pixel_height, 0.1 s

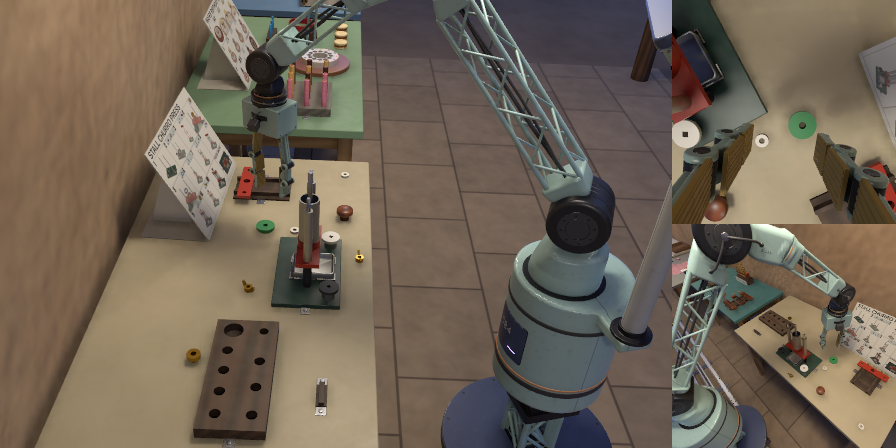R -134 1013 1640, 2 100 -1, -81 2 59, 73. Base. Camera 1185, 2 57 82, 100 -4 0

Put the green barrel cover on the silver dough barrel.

R267194123501500502500 B500500500
